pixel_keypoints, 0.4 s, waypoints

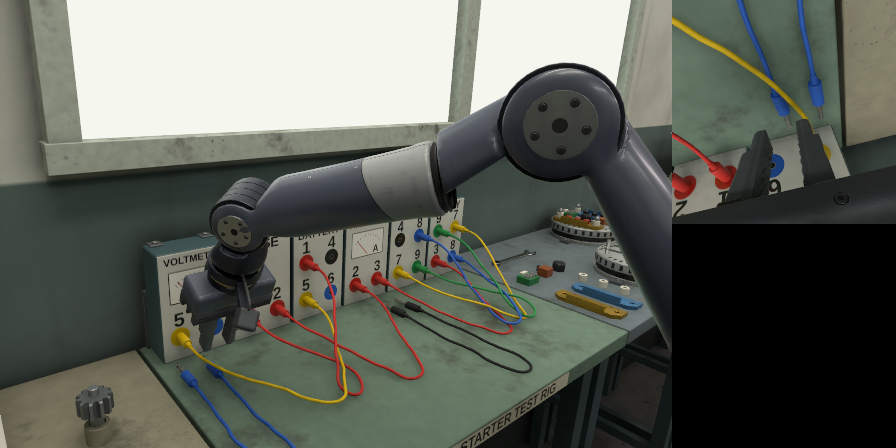R -168 160 712, -29 76 58, -78 16 -60, 24. Base. Camera 423, 3 -96 -28

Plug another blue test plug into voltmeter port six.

R399590516392673506376682521
